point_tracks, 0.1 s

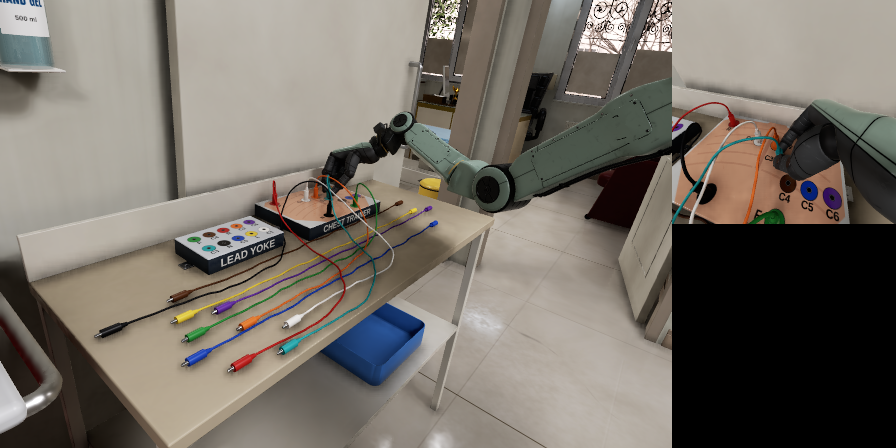R -14 -99 1128, -44 90 -8, -77 -32 56, 0, tips 20 45 148, 23 69 150, 8 54 75, -14 51 67. Base. Camera 424, 9 -91 -40
0: (348.4, 149.8, 1.138)
1: (332.6, 188.5, 1.122)
2: (327.2, 186.6, 1.134)
3: (0.020, 0.045, 0.148)
4: (0.023, 0.069, 0.150)
5: (0.008, 0.054, 0.075)
6: (-0.014, 0.051, 0.067)
base: (0.000, 0.000, 0.000)

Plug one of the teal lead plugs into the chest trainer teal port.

0: (348.5, 152.4, 1.140)
1: (332.8, 191.0, 1.125)
2: (327.4, 189.1, 1.136)
3: (0.025, 0.079, 0.132)
4: (0.028, 0.035, 0.133)
